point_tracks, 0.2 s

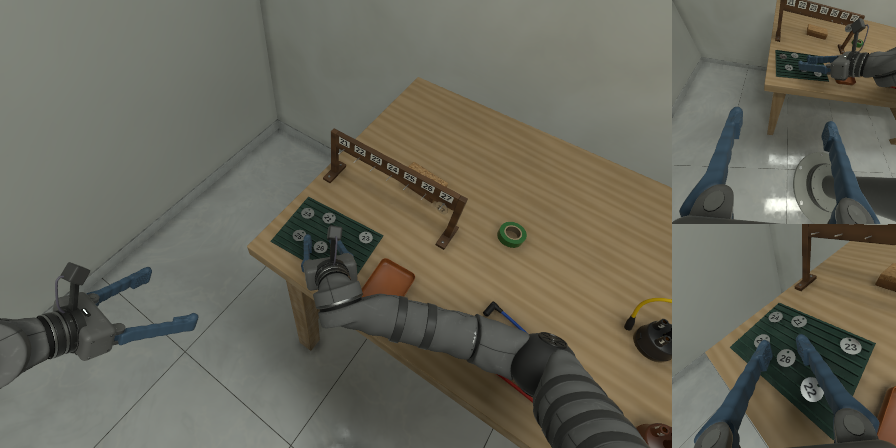R -35 39 923, -17 -40 90, 98 -16 11, 40. L -301 132 721, 54 -13 83, 75 52 -40, 124. Camera 829, 0 -56 -83
0: (327.9, 266.1, 0.814)
1: (306.8, 242.3, 0.919)
2: (332.6, 237.9, 0.926)
10: (95.9, 319.7, 0.621)
11: (190.1, 322.7, 0.692)
12: (142.6, 274.3, 0.750)

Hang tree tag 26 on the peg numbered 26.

0: (326.1, 269.0, 0.825)
1: (307.1, 244.5, 0.931)
2: (332.8, 241.0, 0.937)
